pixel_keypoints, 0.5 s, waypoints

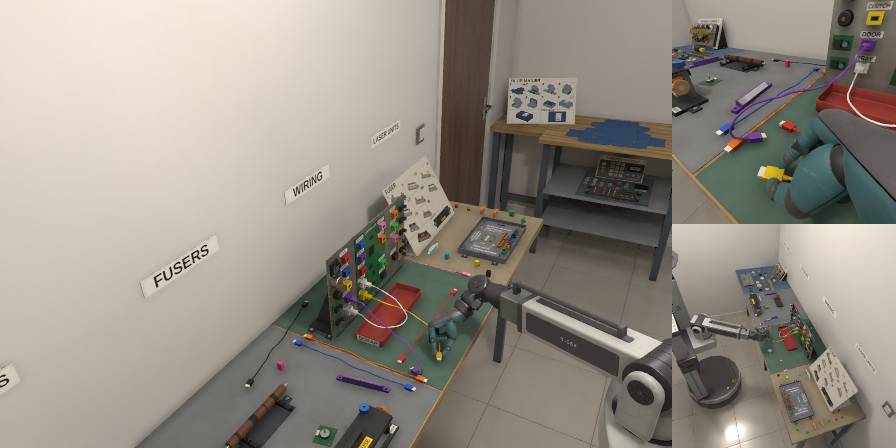R 308 380 1537, -11 98 -17, -96 -7 26, 0, tips 16 34 122, 16 60 122, 7 32 76, -8 28 69, -16 30 60. Base. Camera 1964, -6 -88 -47

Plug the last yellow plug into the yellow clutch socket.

R605622495605683495598682495t501508497i501493498m500500496r499501496l500501498 B500500500
